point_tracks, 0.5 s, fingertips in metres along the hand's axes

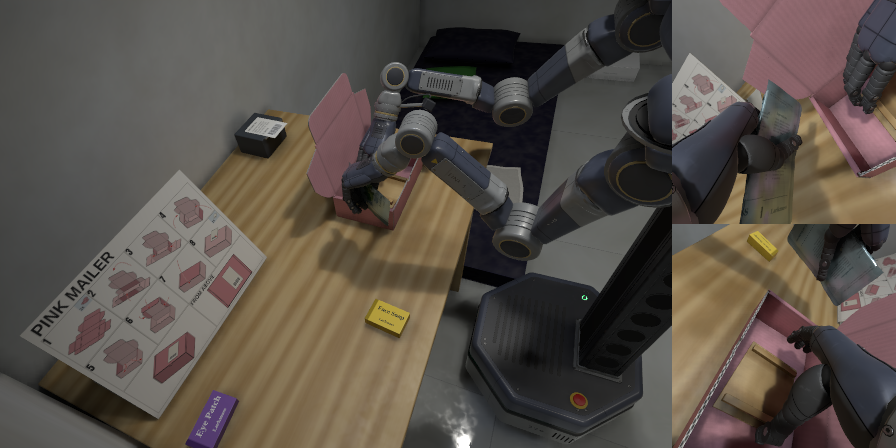R 128 -141 1104, 13 64 75, -48 71 -52, 96, tips 15 -19 119, 21 113 120, 4 113 122, -12 114 118, -28 111 98. L 62 -49 943, 6 73 68, 91 24 -34, 0, tips 35 -55 119, 19 -54 126, 5 -39 121, -12 -47 121, -28 -49 110. Base. Camera 1613, -14 -64 -76
0: (380.8, 133.8, 1.014)
1: (391.8, 156.5, 1.134)
2: (373.6, 184.5, 1.074)
3 thumb: (0.015, -0.019, 0.119)
4 index: (0.021, 0.113, 0.120)
5 middle: (0.004, 0.113, 0.122)
6 ring: (-0.012, 0.114, 0.118)
7 little: (-0.028, 0.111, 0.098)
10: (361.3, 157.1, 0.861)
11: (366.4, 202.3, 0.940)
12: (358.2, 200.4, 0.947)
13 thumb: (0.035, -0.055, 0.119)
14 index: (0.019, -0.054, 0.126)
15 middle: (0.005, -0.039, 0.121)
16 ring: (-0.012, -0.047, 0.121)
17 little: (-0.028, -0.049, 0.110)
base: (0.000, 0.000, 0.000)

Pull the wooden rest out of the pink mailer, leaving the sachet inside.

0: (381.3, 141.7, 1.028)
1: (391.8, 163.6, 1.149)
2: (373.6, 191.3, 1.088)
5 middle: (0.004, 0.114, 0.122)
6 ring: (-0.012, 0.113, 0.118)
10: (361.4, 157.0, 0.861)
11: (366.4, 202.2, 0.940)
12: (358.2, 200.2, 0.946)
13 thumb: (0.019, -0.070, 0.111)
14 index: (0.020, -0.035, 0.118)
